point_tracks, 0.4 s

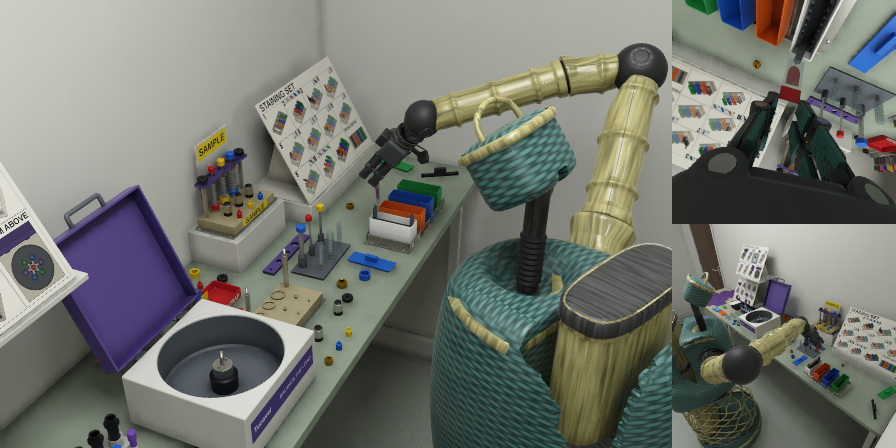R 93 -131 2000, -47 48 74, -43 61 -67, 25. Base. Camera 1922, -2 -86 -52
0: (396.9, 144.6, 1.911)
1: (375.5, 166.0, 2.015)
2: (368.5, 176.3, 1.985)
base: (0.000, 0.000, 0.000)

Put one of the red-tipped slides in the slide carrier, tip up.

0: (397.0, 160.9, 1.933)
1: (375.4, 181.7, 2.036)
2: (369.0, 191.2, 2.008)
